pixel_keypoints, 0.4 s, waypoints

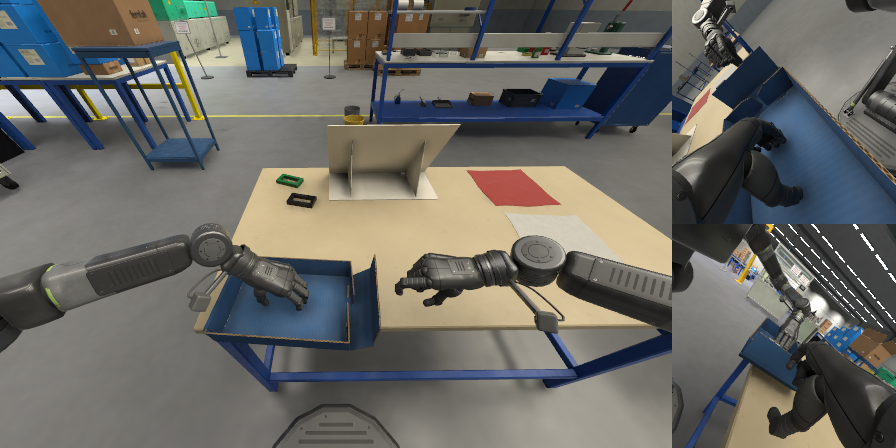R 161 156 473, -46 62 64, -89 -37 -27, 40, tips 15 8 118, 15 83 114, 6 43 74, -10 40 66, -21 39 60. L -130 192 541, 1 71 71, -100 -6 7, 69, tips 14 -5 124, 20 -88 125, 4 -89 125, -12 -91 122, -27 -90 109. Base. Head 0 39. Camera 532, 0 -72 -70

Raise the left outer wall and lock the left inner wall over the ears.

R620570511584615507564604510t500503495i500501500m500500500r500500499l500500500 L435582514426619511465623511t501501500i500498500m500499501r500500500l499498499 B500500500
